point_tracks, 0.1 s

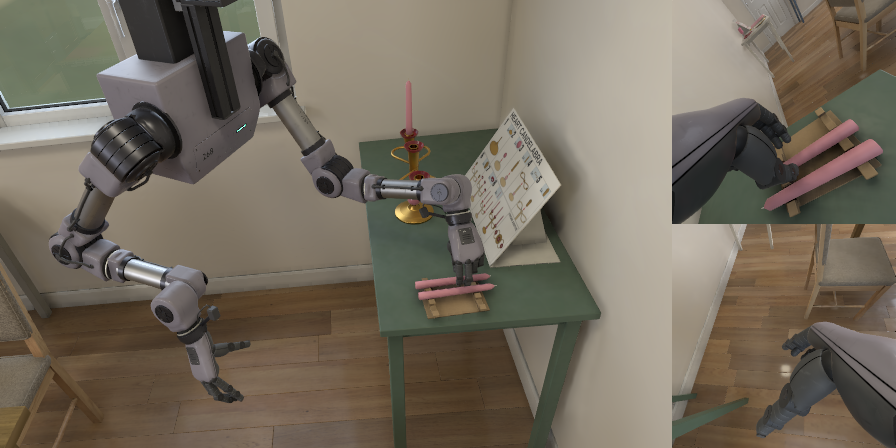R -215 331 1172, 65 35 67, -13 92 -36, 96, tips 15 -12 123, 26 105 124, 5 106 125, -16 106 122, -40 102 103. L 315 130 1329, 12 76 63, -12 -62 77, 31, tips 15 -24 124, 23 -70 125, 5 -70 125, -11 -40 66, -27 -38 59. Base. Camera 1033, -10 -78 -62
0: (195.6, 360.1, 1.092)
1: (244.7, 343.4, 1.193)
2: (234.8, 396.0, 1.151)
3: (0.015, -0.012, 0.123)
4: (0.026, 0.105, 0.124)
5: (0.005, 0.106, 0.125)
6: (-0.016, 0.106, 0.122)
7: (-0.040, 0.102, 0.103)
10: (459.2, 239.0, 1.253)
11: (454.9, 266.9, 1.349)
12: (460.9, 280.9, 1.309)
13: (0.015, -0.024, 0.124)
14: (0.023, -0.070, 0.125)
15: (0.005, -0.070, 0.125)
16: (-0.011, -0.040, 0.066)
17: (-0.027, -0.038, 0.059)
base: (0.000, 0.000, 0.000)

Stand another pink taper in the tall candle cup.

0: (195.7, 360.1, 1.092)
1: (244.8, 343.3, 1.193)
2: (234.9, 395.9, 1.152)
10: (458.6, 241.1, 1.251)
11: (453.8, 269.7, 1.346)
12: (459.5, 283.6, 1.305)
16: (-0.012, -0.040, 0.066)
